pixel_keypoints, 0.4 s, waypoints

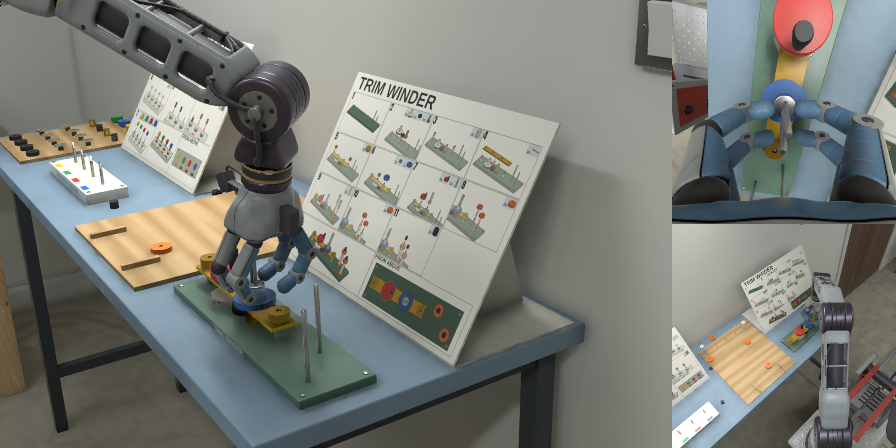R -93 84 1095, -7 88 46, 72 -28 64, 19, tips 18 -17 131, 18 18 131, -18 19 131, -18 -19 131. Base. Camera 1335, -4 -94 -35

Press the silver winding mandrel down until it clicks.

R430478502418609507433600498t500502498i500491497m500492497r500507497 B500500500
